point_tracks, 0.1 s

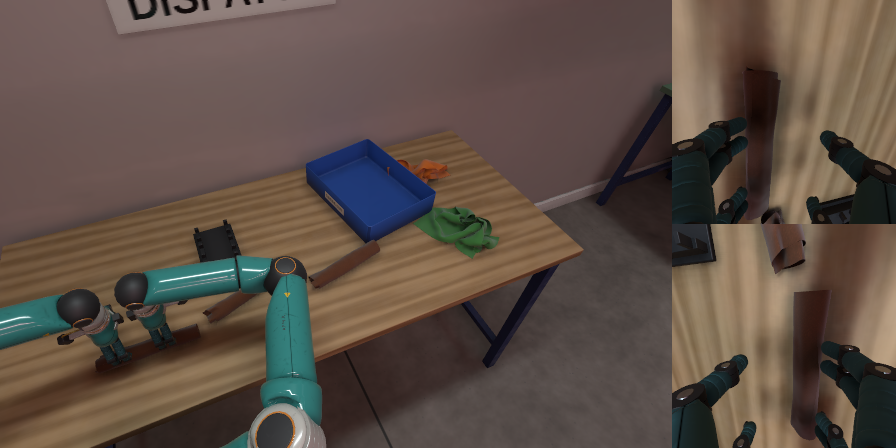R -431 247 1022, -13 49 86, 42 82 -40, 80, tips 0 -49 145, 12 48 147, -12 48 146. L -524 275 991, -13 49 86, -42 -82 40, 80, tips 0 49 145, 12 -48 147, -12 -48 146. Base. Camera 977, 1 -69 -72
0: (148.8, 307.4, 0.918)
1: (156.6, 304.3, 1.042)
2: (166.6, 341.1, 1.002)
3: (0.000, -0.049, 0.145)
4: (0.012, 0.048, 0.147)
5: (-0.012, 0.048, 0.146)
10: (99.4, 323.4, 0.888)
11: (113.1, 318.4, 1.011)
12: (121.8, 356.8, 0.972)
13: (0.000, 0.049, 0.145)
14: (0.012, -0.048, 0.147)
15: (-0.012, -0.048, 0.146)
base: (0.000, 0.000, 0.000)

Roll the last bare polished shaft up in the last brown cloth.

0: (150.3, 310.9, 0.923)
1: (158.2, 307.8, 1.047)
2: (168.1, 344.4, 1.006)
10: (101.2, 326.9, 0.893)
11: (114.9, 321.9, 1.016)
12: (123.6, 360.3, 0.976)
15: (-0.012, -0.048, 0.147)
